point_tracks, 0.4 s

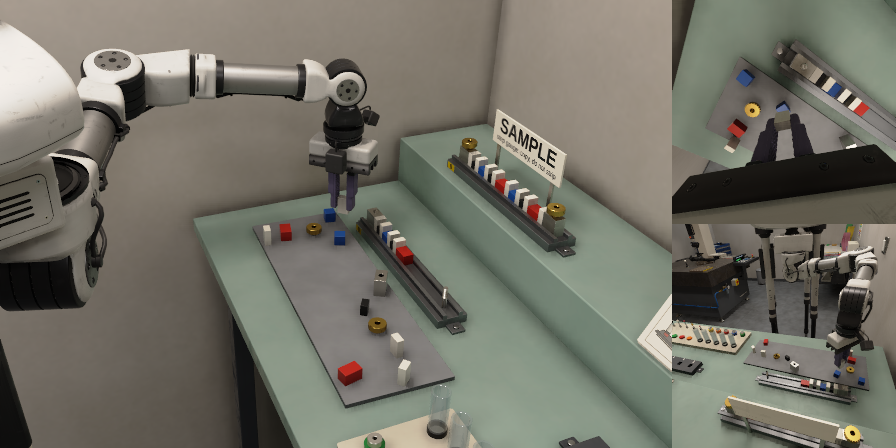R 12 -41 1334, -1 85 52, 93 20 -31, 19. Base. Camera 751, 1 -85 -52
0: (342.6, 139.3, 1.271)
1: (331.8, 198.1, 1.340)
2: (352.0, 202.2, 1.328)
base: (0.000, 0.000, 0.000)

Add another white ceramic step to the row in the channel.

0: (390.4, 156.6, 1.215)
1: (379.1, 220.7, 1.274)
2: (396.1, 218.1, 1.282)
